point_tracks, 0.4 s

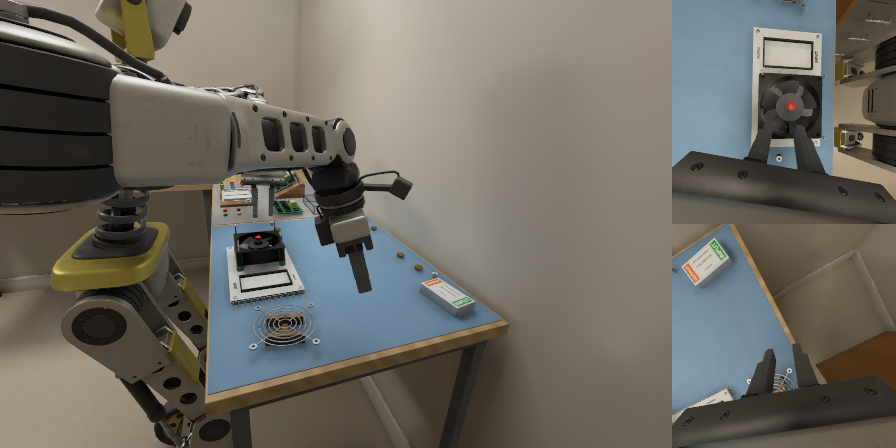R 40 85 472, 25 90 37, 9 36 -93, 25. L -196 -33 812, -1 100 -1, -98 -1 -17, 29. Base. Camera 399, 5 -93 -36
0: (342.4, 206.8, 0.428)
1: (358.4, 270.0, 0.493)
2: (363.3, 285.1, 0.452)
10: (262.5, 166.0, 0.814)
11: (252.6, 210.5, 0.808)
12: (271.4, 210.8, 0.816)
base: (0.000, 0.000, 0.000)

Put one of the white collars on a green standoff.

0: (342.5, 206.8, 0.428)
1: (358.4, 270.1, 0.493)
2: (363.3, 285.1, 0.452)
10: (270.7, 170.8, 0.864)
11: (262.6, 212.1, 0.886)
12: (279.6, 211.8, 0.900)
